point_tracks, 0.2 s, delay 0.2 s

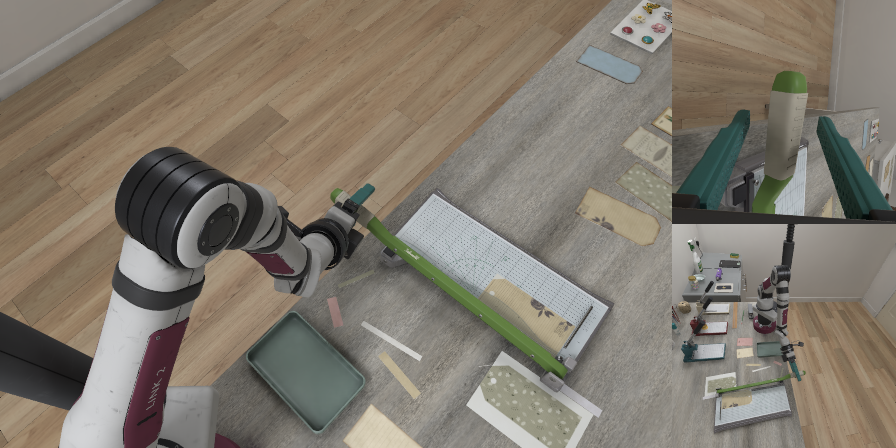R 37 -28 825, 35 -36 87, 42 -77 -49, 62. Camera 792, -6 -48 -87
0: (331.6, 232.9, 0.721)
1: (346.7, 225.0, 0.845)
2: (368.3, 186.8, 0.805)

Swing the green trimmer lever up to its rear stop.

0: (331.8, 232.9, 0.723)
1: (346.9, 225.0, 0.847)
2: (368.4, 186.9, 0.807)
